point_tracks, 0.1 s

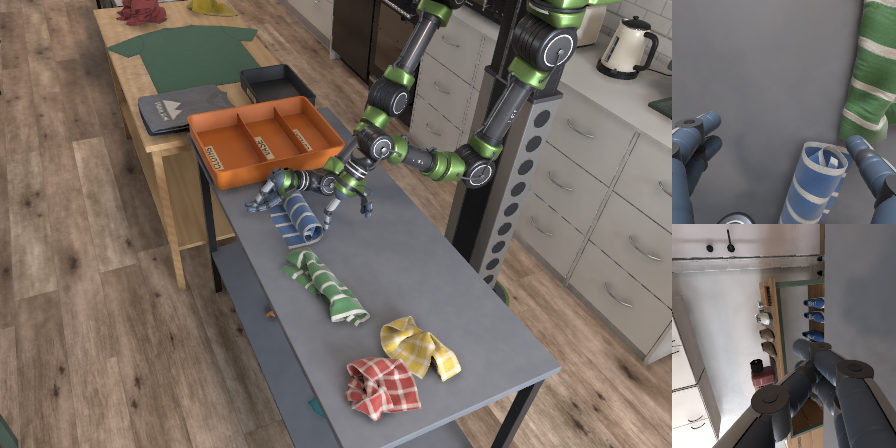R -250 -67 1595, -88 46 -14, 22 64 74, 0, tips 0 27 139, 12 16 152, -12 17 153. L 30 -15 1505, -5 76 65, -84 32 -44, 112, tips 0 65 145, 12 -63 147, -12 -64 147. Base. Camera 1083, 5 -75 -65
0: (286.0, 181.3, 1.612)
1: (248.5, 197.7, 1.588)
2: (250.8, 202.2, 1.603)
3: (0.000, 0.027, 0.139)
4: (0.012, 0.016, 0.152)
5: (-0.012, 0.017, 0.153)
10: (348.7, 182.4, 1.427)
11: (325.5, 225.1, 1.476)
12: (365.1, 210.0, 1.534)
13: (0.000, 0.065, 0.145)
14: (0.012, -0.063, 0.147)
15: (-0.012, -0.064, 0.147)
base: (0.000, 0.000, 0.000)

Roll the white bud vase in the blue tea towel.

0: (286.1, 179.2, 1.607)
1: (248.5, 195.5, 1.583)
2: (250.8, 200.1, 1.598)
3: (0.000, 0.036, 0.133)
4: (0.012, 0.013, 0.151)
5: (-0.012, 0.014, 0.152)
10: (348.6, 182.5, 1.427)
11: (325.5, 225.1, 1.476)
12: (365.1, 210.1, 1.534)
13: (0.000, 0.065, 0.146)
14: (0.012, -0.064, 0.147)
